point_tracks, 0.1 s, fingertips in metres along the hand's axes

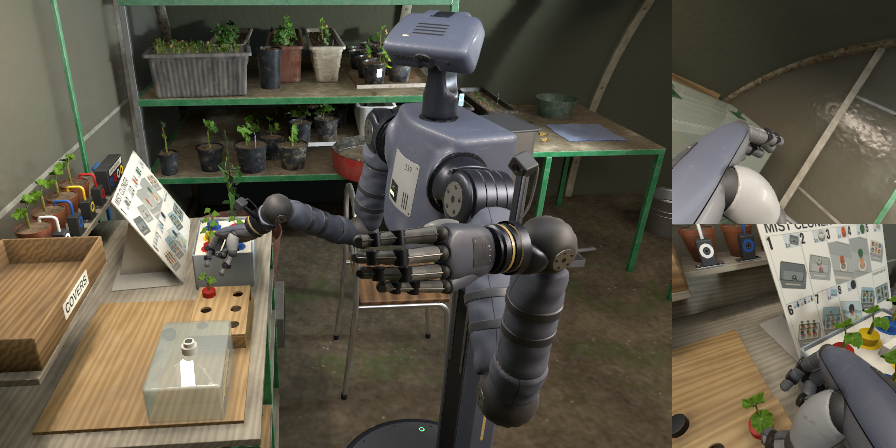R -305 106 1415, -40 92 -4, -73 -29 62, 27, tips 15 17 125, 15 76 126, 6 44 74, -10 40 66, -21 39 59. L 46 21 649, -96 2 27, 26 -6 96, 96, tips 15 12 123, 21 -106 124, 4 -106 125, -13 -107 122, -28 -104 102. Base. Camera 828, 0 -90 -43
0: (233.5, 221.6, 1.420)
1: (219.9, 268.3, 1.401)
2: (208.7, 261.9, 1.430)
3 thumb: (0.015, 0.017, 0.125)
4 index: (0.015, 0.076, 0.126)
5 middle: (0.006, 0.044, 0.074)
6 ring: (-0.010, 0.040, 0.066)
7 little: (-0.021, 0.039, 0.059)
10: (481.7, 239.8, 0.617)
11: (383.9, 236.8, 0.705)
12: (364.2, 245.7, 0.593)
13 thumb: (0.015, 0.012, 0.123)
14 index: (0.021, -0.106, 0.124)
15 middle: (0.004, -0.106, 0.125)
16 ring: (-0.013, -0.107, 0.122)
17 little: (-0.028, -0.104, 0.102)
base: (0.000, 0.000, 0.000)

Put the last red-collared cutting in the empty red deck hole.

0: (234.1, 227.9, 1.421)
1: (220.4, 274.6, 1.402)
2: (209.2, 268.1, 1.431)
10: (481.6, 239.7, 0.617)
11: (383.7, 236.6, 0.705)
12: (364.0, 245.5, 0.593)
